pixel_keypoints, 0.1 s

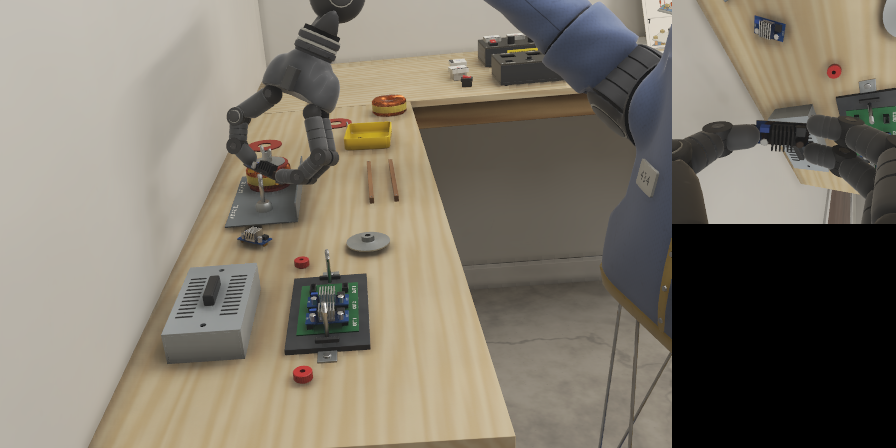R -98 -73 1040, -38 90 20, 85 43 -30, 43, tips 0 -35 160, 15 31 160, -15 31 160. Camera 494, -9 -91 -40

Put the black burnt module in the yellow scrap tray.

R463296531419399531446420534t500502499i500498499m500498499
